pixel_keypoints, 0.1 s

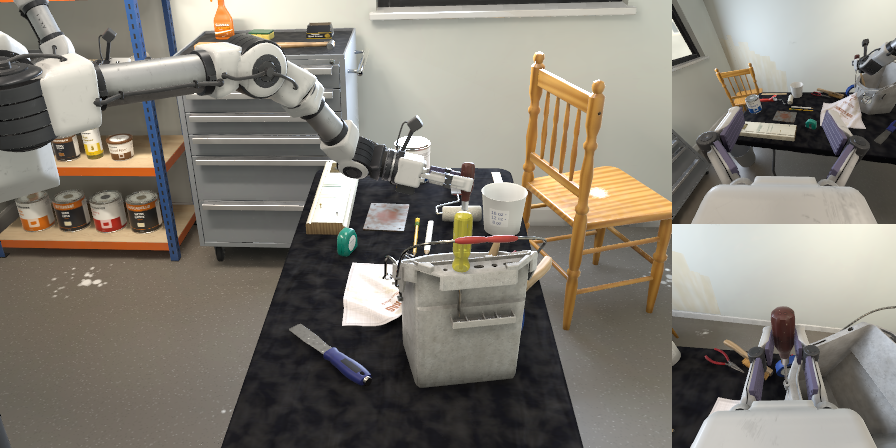R 252 -84 1375, 97 22 -6, -12 29 -95, 25. L -398 -355 1641, 99 -3 10, 10 59 -80, 96. Camera 890, -4 -88 -47

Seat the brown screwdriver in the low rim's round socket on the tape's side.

R568420501626437492627441509 L279275500329290500334259500
